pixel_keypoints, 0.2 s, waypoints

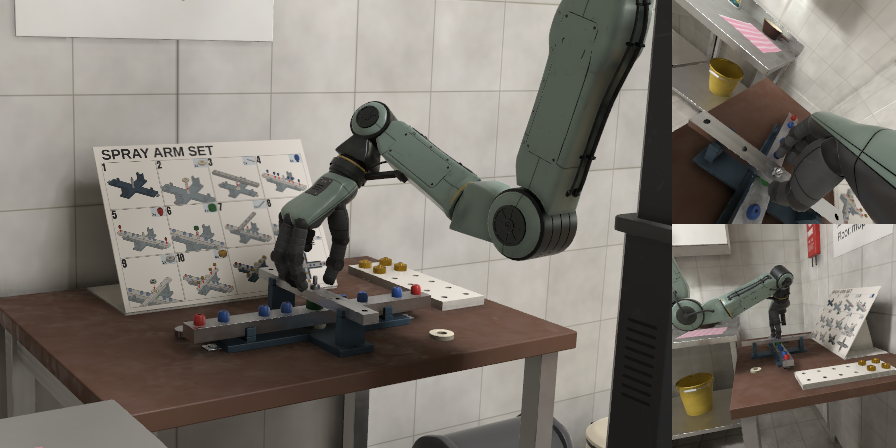R -35 83 1622, -4 98 21, -83 8 -55, 38, tips 19 28 148, 31 84 150, 9 85 150, -13 48 80. Base. Camera 487, 3 -98 -19

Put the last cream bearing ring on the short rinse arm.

R480466500494573501460579499t500490502i498512502m499490496r500501500 B500500500
